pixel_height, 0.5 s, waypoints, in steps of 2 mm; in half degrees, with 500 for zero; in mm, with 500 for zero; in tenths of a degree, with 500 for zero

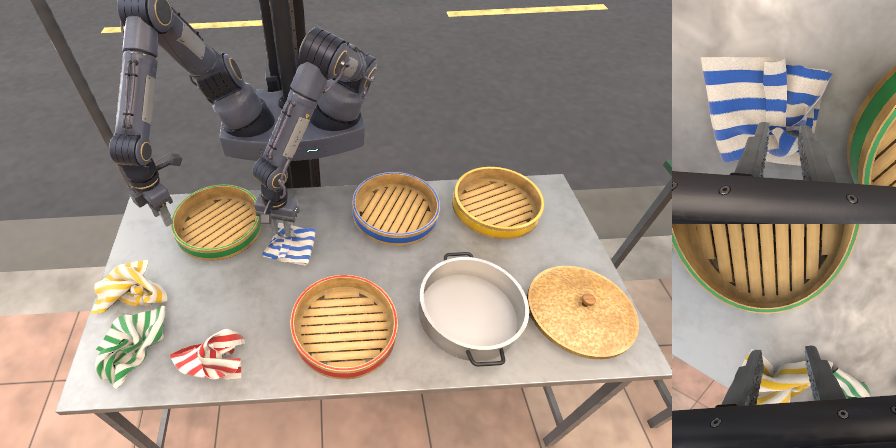R -476 865 782, 0 100 0, 74 0 -68, 40. L -181 990 832, 1 100 -1, -97 1 25, 28. Base. Camera 1796, -2 76 65, 100 2 0

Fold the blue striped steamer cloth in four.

R161215465 L280229404501500501503 B500500500
